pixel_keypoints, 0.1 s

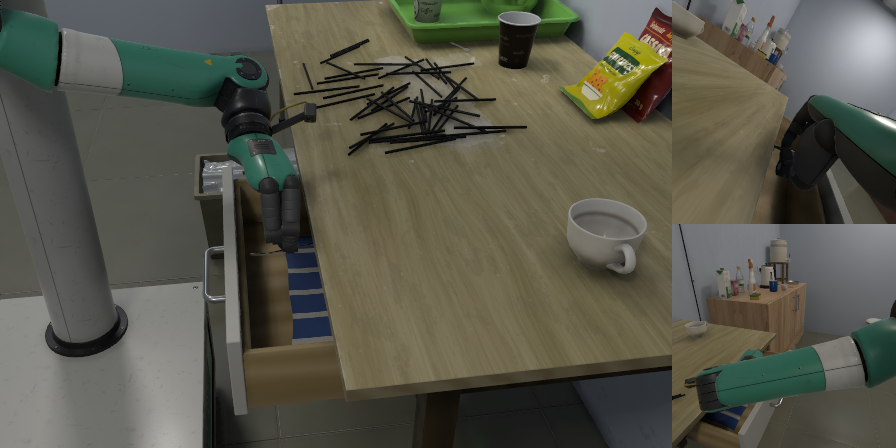R -67 40 934, 12 98 13, 20 11 -97, 0, tips 24 46 133, 28 65 135, 9 55 83. Camera 1255, 0 -83 -56

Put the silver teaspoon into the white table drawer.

R434423495451550507452555507t501503499i500499500
